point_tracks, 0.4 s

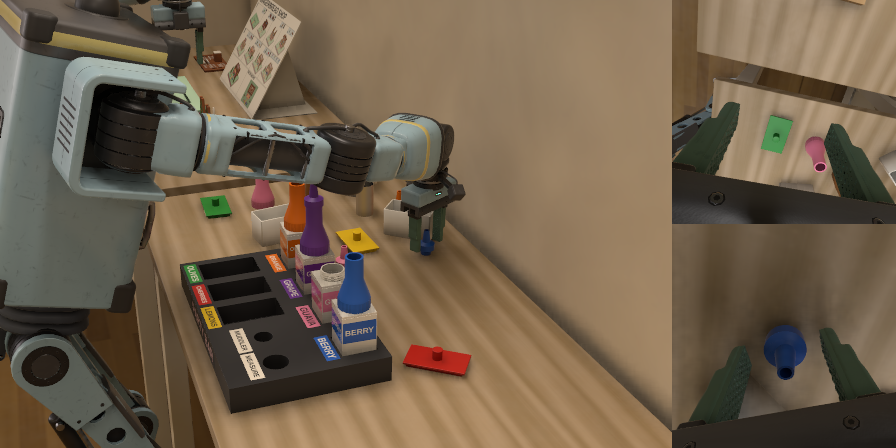R 178 31 1788, 0 91 42, -71 30 -64, 57. L -344 -366 2020, 0 90 43, 95 -14 29, 71. Base. Camera 829, -1 -90 -43
0: (428.1, 182.6, 1.737)
1: (438.0, 232.9, 1.813)
2: (412.7, 245.1, 1.763)
10: (176.4, 4.5, 1.969)
11: (200.6, 57.0, 2.033)
12: (160.0, 60.5, 2.007)
base: (0.000, 0.000, 0.000)

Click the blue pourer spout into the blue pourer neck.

0: (427.6, 187.5, 1.741)
1: (437.8, 237.3, 1.817)
2: (412.5, 249.8, 1.768)
10: (176.2, 4.4, 1.968)
11: (200.5, 56.9, 2.033)
12: (160.0, 60.4, 2.007)
